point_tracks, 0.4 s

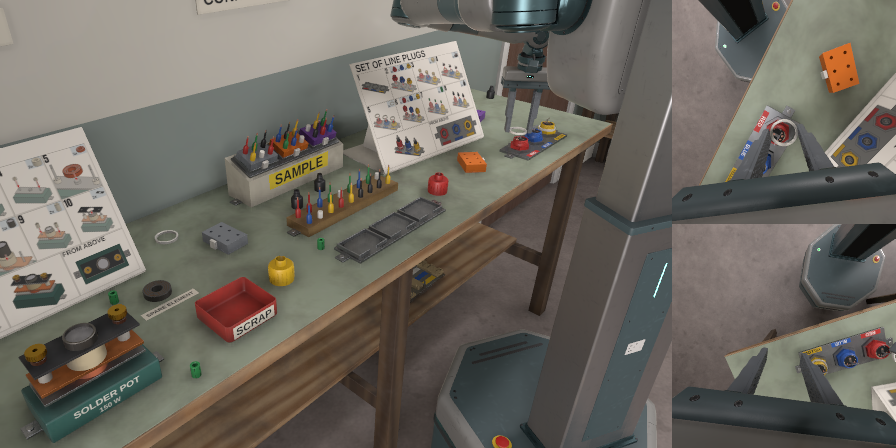R 772 -382 1632, 0 86 51, -94 17 -29, 60. L 516 -273 1561, -1 86 51, -99 -6 8, 49. Base. Camera 651, 0 -86 -52
0: (606.4, 52.4, 1.570)
1: (606.9, 92.3, 1.643)
2: (585.1, 95.1, 1.620)
10: (525.2, 84.7, 1.500)
11: (504.9, 126.0, 1.564)
12: (529.9, 127.1, 1.559)
base: (0.000, 0.000, 0.000)

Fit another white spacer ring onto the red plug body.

10: (530.7, 83.7, 1.511)
11: (512.0, 126.0, 1.568)
12: (533.7, 124.4, 1.579)
